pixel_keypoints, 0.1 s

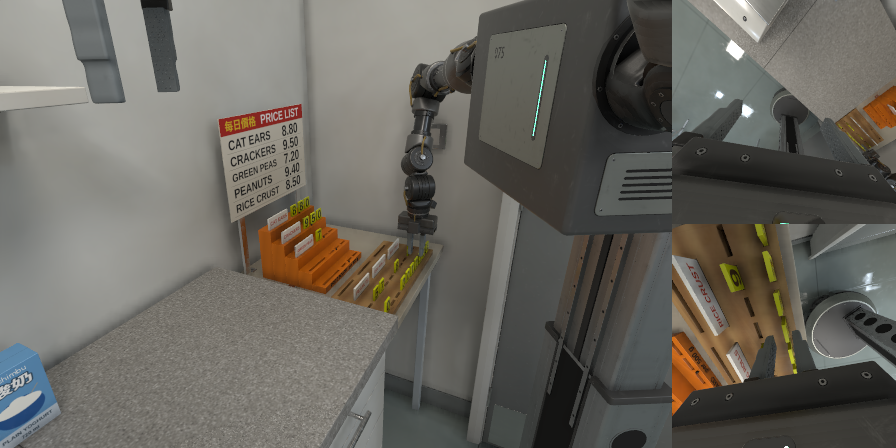R 251 84 1233, 2 92 38, 89 16 -43, 24. L -168 -123 338, 2 92 38, -3 -38 92, 110. Base. Camera 1435, -2 -92 -38

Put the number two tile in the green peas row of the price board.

R580499508571548507585552508 L271093501
